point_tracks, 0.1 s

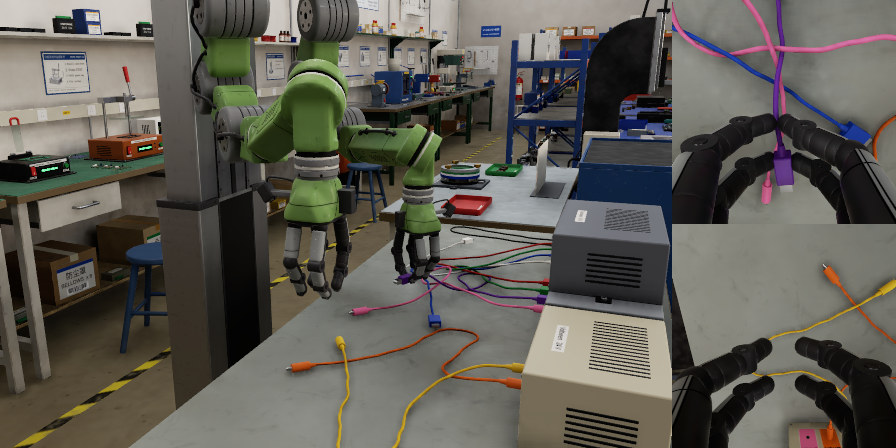R -23 81 864, 1 97 25, 41 -23 88, 18, tips 18 -17 147, 18 17 147, -18 17 147, -18 -17 147. L 161 100 1258, 1 97 25, 47 21 -85, 0, tips 18 2 146, 18 -14 145, -18 -13 145, -18 12 145. Base. Camera 487, -2 -97 -25
0: (316.3, 196.8, 0.835)
1: (311.9, 286.5, 0.848)
2: (323.8, 277.8, 0.881)
3: (0.018, -0.017, 0.147)
4: (0.018, 0.017, 0.147)
5: (-0.018, 0.017, 0.147)
6: (-0.018, -0.017, 0.147)
10: (416.5, 215.0, 1.228)
11: (418.3, 274.5, 1.249)
12: (412.5, 271.7, 1.267)
13: (0.018, 0.002, 0.146)
14: (0.018, -0.014, 0.145)
15: (-0.018, -0.013, 0.145)
16: (-0.018, 0.012, 0.145)
base: (0.000, 0.000, 0.000)

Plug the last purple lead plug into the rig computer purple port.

0: (316.4, 197.0, 0.835)
1: (312.0, 286.6, 0.848)
2: (323.9, 278.0, 0.881)
3: (0.019, -0.017, 0.147)
4: (0.018, 0.018, 0.147)
10: (416.6, 215.1, 1.228)
11: (418.5, 274.6, 1.249)
12: (412.6, 271.7, 1.267)
13: (0.018, 0.017, 0.146)
14: (0.018, -0.027, 0.147)
15: (-0.018, 0.028, 0.117)
16: (-0.018, -0.027, 0.118)
